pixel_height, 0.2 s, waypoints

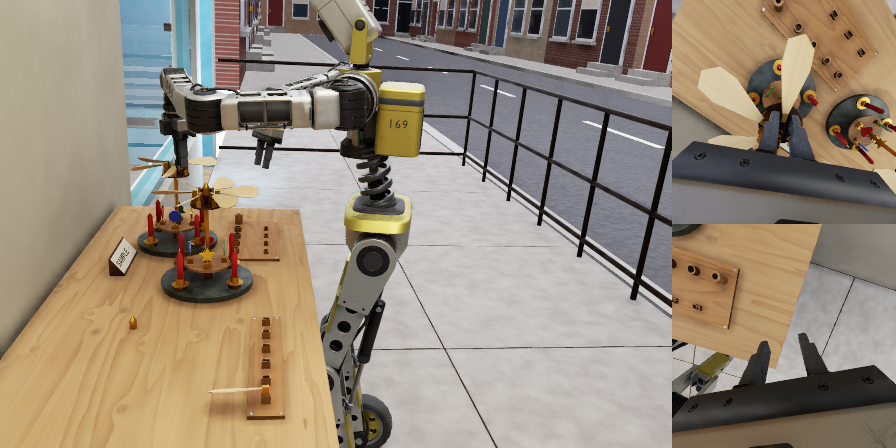R -212 458 1886, -17 98 -12, -59 0 81, 40. L -382 384 1548, 5 100 4, 58 0 -81, 15. Base. Camera 610, 2 33 95, 100 -5 0

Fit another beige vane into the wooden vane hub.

R261162152 L181158234500500500505 B500500500
